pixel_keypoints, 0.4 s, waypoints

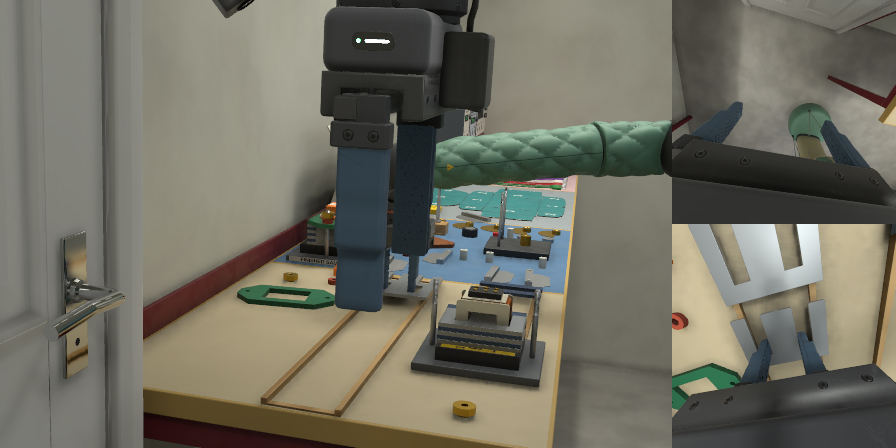R 108 107 1510, -4 98 19, 96 9 -28, 38. L 27 16 444, -4 98 19, 27 -18 95, 110. Base. Camera 422, 4 -98 -19

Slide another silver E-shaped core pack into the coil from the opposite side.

R578439470560543462587542479 L565188499 B500500500
